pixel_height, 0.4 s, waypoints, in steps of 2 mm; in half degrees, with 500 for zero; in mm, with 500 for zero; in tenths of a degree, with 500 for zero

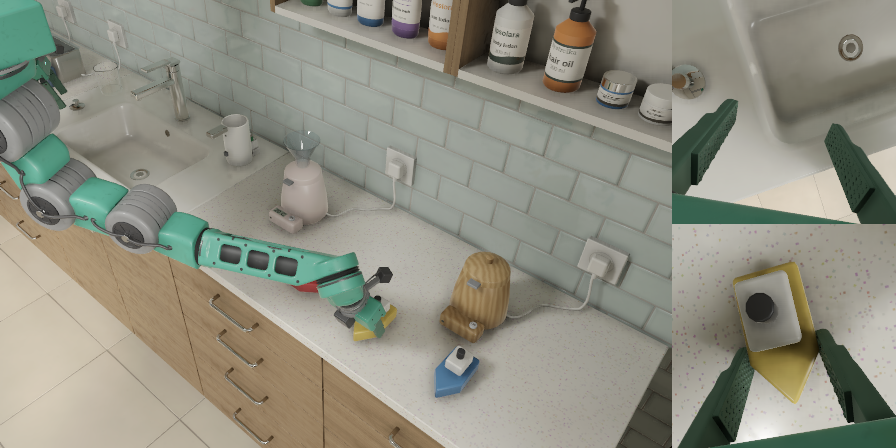R 68 959 789, 26 92 30, 76 0 -65, 59. L -834 870 1595, 31 95 10, 30 0 -95, 86. Base. Camera 1830, 0 65 76, 100 0 0

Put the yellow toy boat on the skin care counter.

R366325432500500500494 L061097480
